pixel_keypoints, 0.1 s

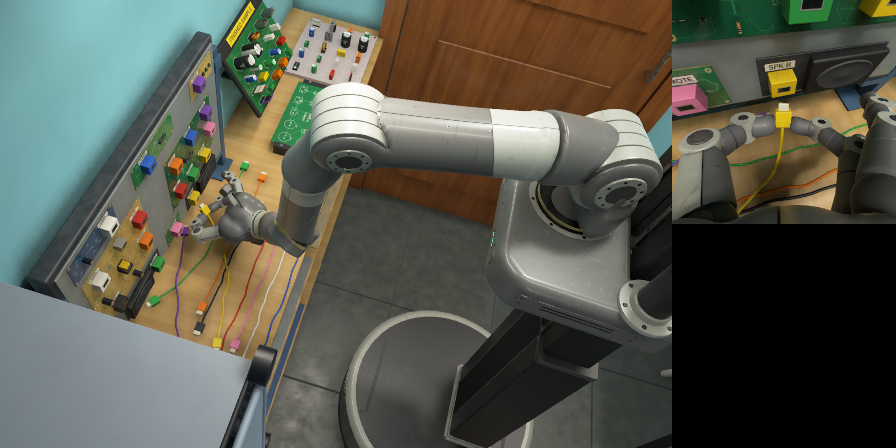R -299 -27 1274, -77 -15 61, 54 -66 52, 13, tips 0 -21 158, 30 100 174, 0 16 160, -30 107 171. Base. Camera 1946, 11 -55 -83

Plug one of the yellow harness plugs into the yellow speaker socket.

R401491502365485506371477501t500505498i500495502m500492496r500502498 B500500500
